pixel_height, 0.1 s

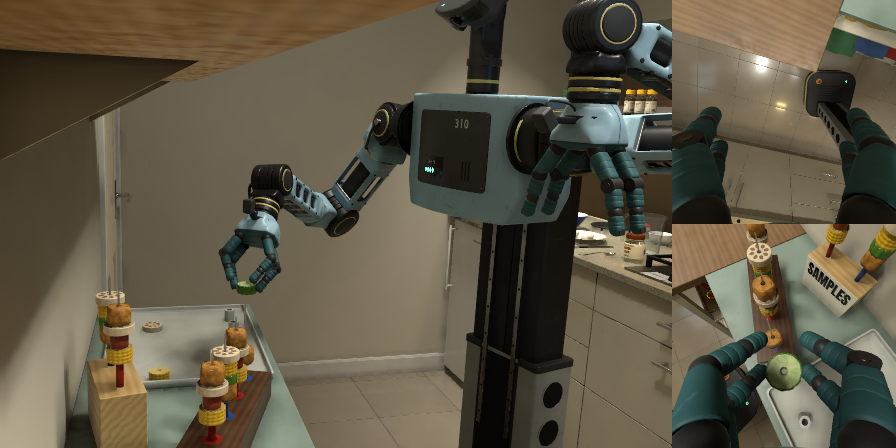R -154 330 1194, -15 77 -62, -97 -1 23, 29, tips 19 -22 131, 19 23 131, -19 24 131, -19 -24 132. L 304 121 799, 0 100 0, -50 0 86, 112, tips 19 66 131, 19 -66 131, -19 -66 131, -19 66 131. Base. Camera 548, 1 18 98, 100 -4 0

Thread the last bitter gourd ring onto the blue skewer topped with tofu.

R250276230499494500501t500500500i500500500m500491498r500510498 L580213427 B500500500
